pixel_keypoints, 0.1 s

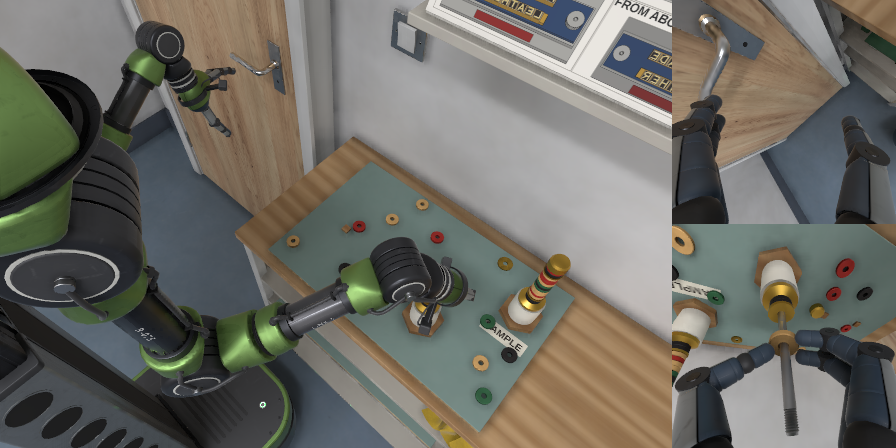R 186 117 884, 11 14 98, -96 -25 15, 20, tips 0 -18 128, 12 19 131, -12 18 131. L -268 -299 1141, 38 -3 92, -2 100 4, 126, tips 0 75 145, 12 -74 147, -12 -74 147. Base. Camera 1775, -2 -56 -83

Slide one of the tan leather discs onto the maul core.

R600602520600600520588594517t500511494i500492497m500492496 L358299500 B500500500
